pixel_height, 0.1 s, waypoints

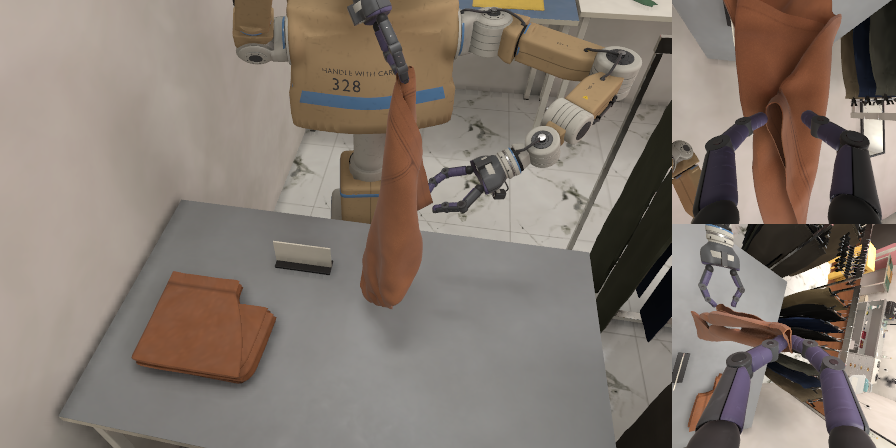R 90 486 772, 38 74 -55, 4 -61 -79, 0, tips 0 -3 146, 0 12 148. L 177 792 782, -89 42 -16, 17 0 -99, 39, tips 0 28 146, 0 -28 147. Base. Camera 1177, -3 74 67, 100 4 0

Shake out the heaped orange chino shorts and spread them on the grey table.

R401073692500499500500t500528481i500457470 L427199386500501499499t500500501i500500500 B500499500
